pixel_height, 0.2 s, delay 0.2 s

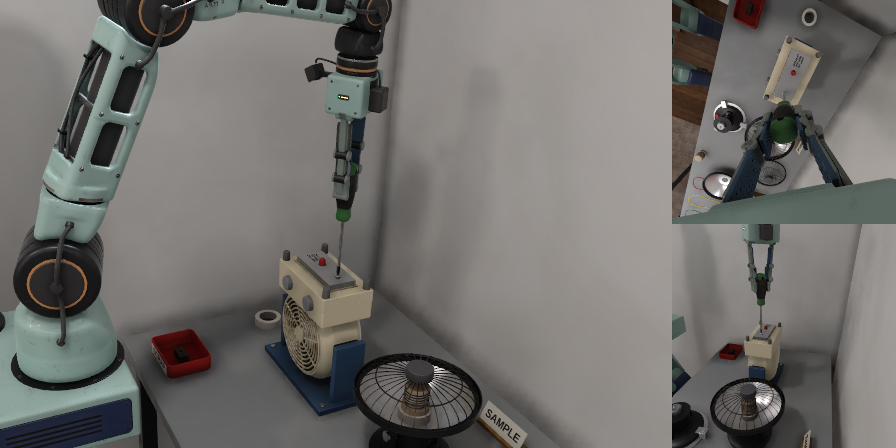R 46 436 1166, -1 100 0, 37 0 93, 31. Base. Camera 841, 3 40 92, 100 -7 0

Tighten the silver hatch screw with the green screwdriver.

R344187397500548500491 B500500500
